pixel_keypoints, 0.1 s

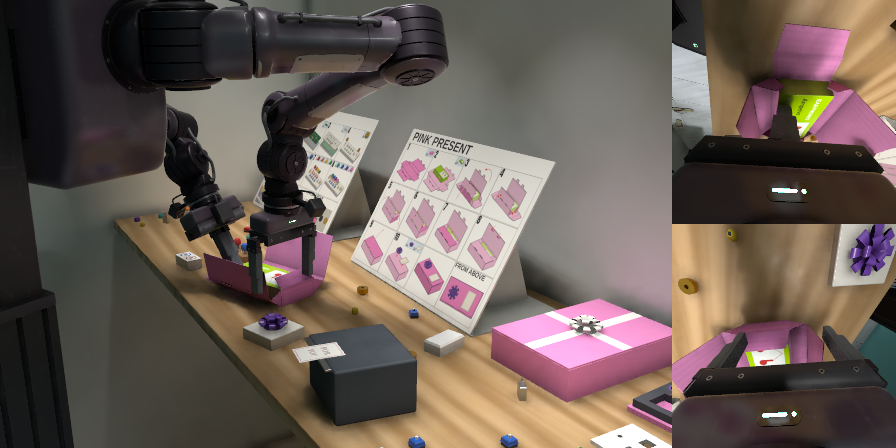R -93 92 1267, -2 96 29, -68 20 -71, 110. L -189 75 1360, 44 90 0, 64 -32 70, 0. Base. Camera 1265, -2 -96 -27

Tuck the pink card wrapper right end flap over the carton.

R444480506469566501421591508 L372477501404560502396566502 B500500500
